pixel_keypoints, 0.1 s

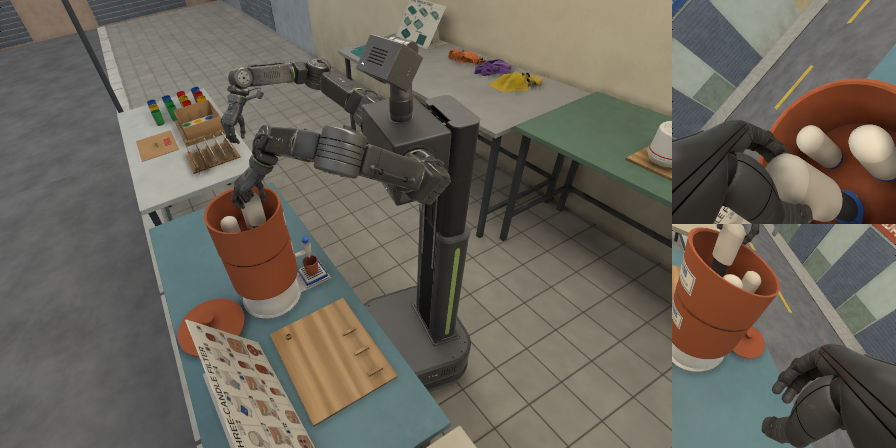R -344 -305 1414, 11 74 66, -49 62 -61, 22, tips 13 22 105, 20 57 105, 5 56 105, -8 34 56, -18 33 50. L -241 -64 1138, 11 75 65, 95 -28 16, 44, tips 13 -11 105, 20 -68 105, 6 -67 105, -9 -36 47, -18 -35 42. Base. Camera 1858, -11 -74 -66

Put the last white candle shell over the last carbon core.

R393324500408365502398376498t500499499i500500500r500500500l500500499 L406424517425472514410479516t500487499i499505500m500507498r500501500l500500500 B500500500
